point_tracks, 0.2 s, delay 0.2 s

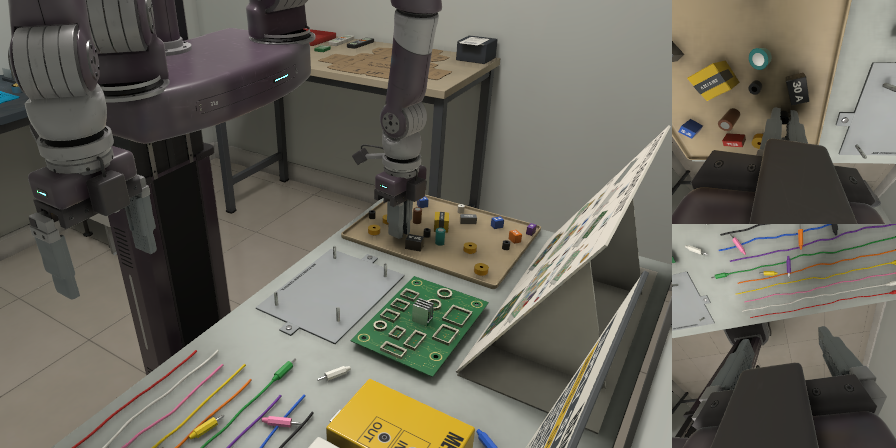R -256 42 668, 2 86 50, -57 43 -71, 94. L 122 9 1151, 2 87 50, -71 36 -61, 12. Base. Camera 606, -2 -87 -50
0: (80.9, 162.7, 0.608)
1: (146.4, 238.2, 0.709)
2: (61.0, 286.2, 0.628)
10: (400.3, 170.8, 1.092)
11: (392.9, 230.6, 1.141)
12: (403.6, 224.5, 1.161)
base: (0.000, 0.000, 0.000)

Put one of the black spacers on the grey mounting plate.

0: (81.1, 162.4, 0.608)
1: (146.5, 237.9, 0.709)
2: (61.2, 285.8, 0.628)
10: (383.9, 149.9, 1.053)
11: (379.2, 211.6, 1.106)
12: (386.5, 207.9, 1.118)
